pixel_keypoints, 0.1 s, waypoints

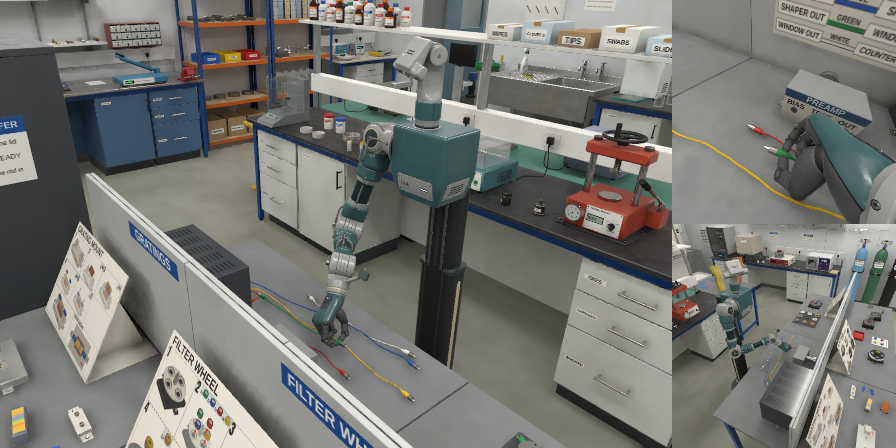R 7 333 1432, 28 95 12, -71 29 -64, 0, tips 18 36 106, 18 56 108, 6 46 62, -10 43 55, -22 42 50. Base. Camera 946, 1 -91 -42

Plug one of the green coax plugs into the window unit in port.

R501613483516672483511677483t502513493i503487492m500500499r500501500l500501499 B500500500
